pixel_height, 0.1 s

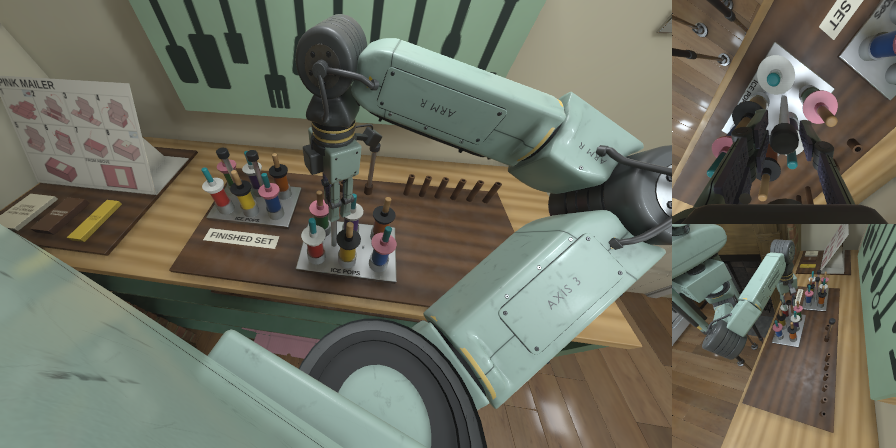R -4 332 313, 0 100 0, -45 0 89, 36. Base. Head 26 52. Camera 513, 0 79 62, 100 0 0

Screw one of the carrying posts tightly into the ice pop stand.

R333202182500443500500 B500500500
